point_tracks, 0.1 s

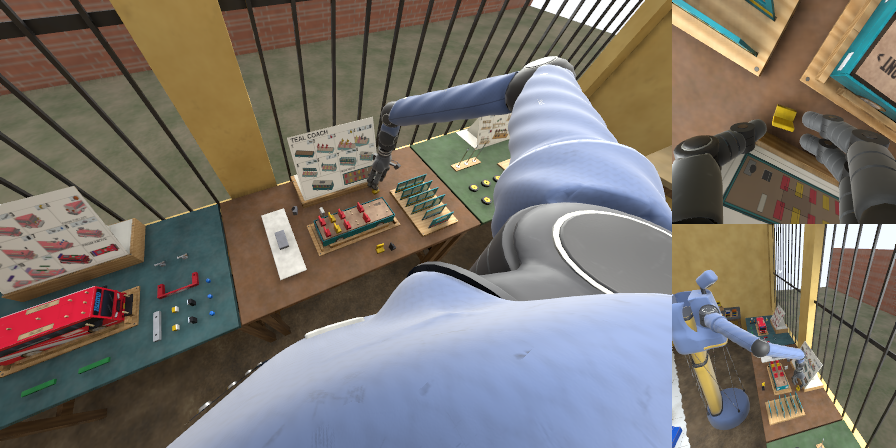R 213 -214 1142, -1 56 83, -63 64 -44, 43, tips 0 -33 177, 15 32 179, -15 32 178. Base. Head -27 57. Camera 918, 0 -55 -84
0: (381.0, 162.6, 1.043)
1: (380.1, 177.6, 1.156)
2: (373.4, 184.5, 1.129)
3: (0.000, -0.033, 0.177)
4: (0.015, 0.032, 0.179)
5: (-0.015, 0.032, 0.178)
base: (0.000, 0.000, 0.000)
head: (-0.478, 0.987)

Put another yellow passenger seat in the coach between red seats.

0: (380.8, 163.4, 1.046)
1: (379.8, 178.4, 1.159)
2: (373.3, 185.0, 1.133)
3: (0.000, -0.031, 0.177)
4: (0.015, 0.029, 0.179)
5: (-0.015, 0.029, 0.178)
